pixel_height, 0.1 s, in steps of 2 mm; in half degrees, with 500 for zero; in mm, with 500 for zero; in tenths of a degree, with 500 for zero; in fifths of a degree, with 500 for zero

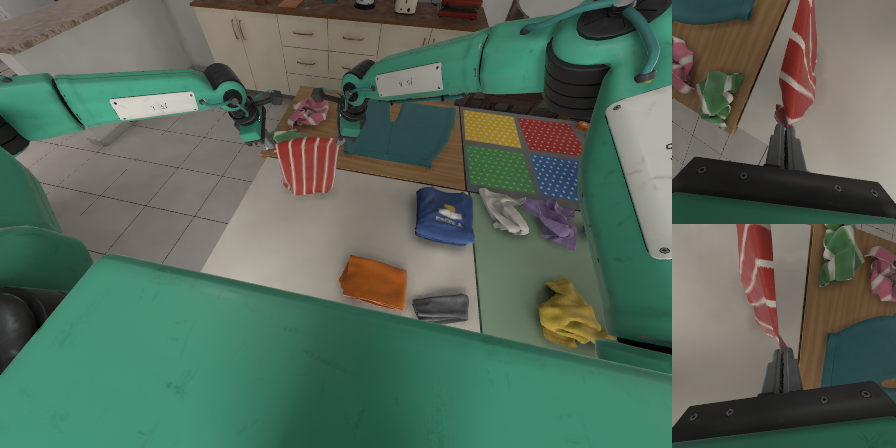R 12 452 585, -22 93 29, -4 -30 95, 2. L -201 455 571, 19 94 29, 5 29 -96, 2. Base. Head 12 58. Camera 1501, 0 85 53, 100 0 0

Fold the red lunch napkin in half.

R339145522498500500498 L268149521498500500498 B500500500
